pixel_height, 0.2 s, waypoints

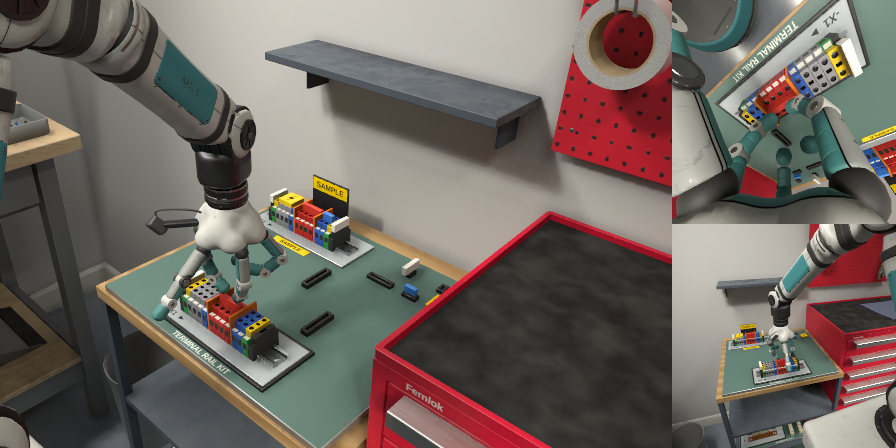R -138 551 746, 0 100 1, 68 -1 73, 104, tips 0 -126 121, 15 -5 147, 16 22 108, -16 22 108, -15 -5 147. Base. Camera 650, 1 50 86, 100 -3 0

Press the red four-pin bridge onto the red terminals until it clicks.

R232288097500499500499t500500500i501500501m500500500r500500500l500500500 B500500500
